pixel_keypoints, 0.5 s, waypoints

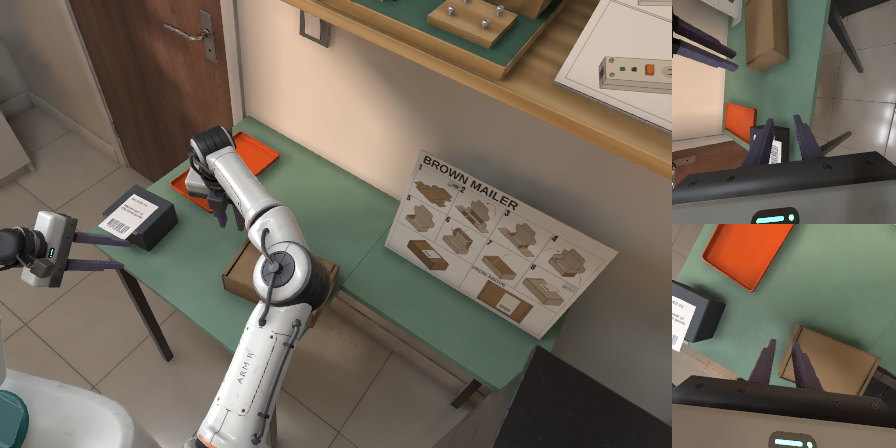R -227 -3 1010, -7 49 87, 98 19 -3, 30. L -450 62 954, 46 11 88, -27 96 2, 36. Base. Camera 955, 9 -61 -79

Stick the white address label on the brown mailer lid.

R393451501389494501411500500 L223538505278561503285522500 B500500500
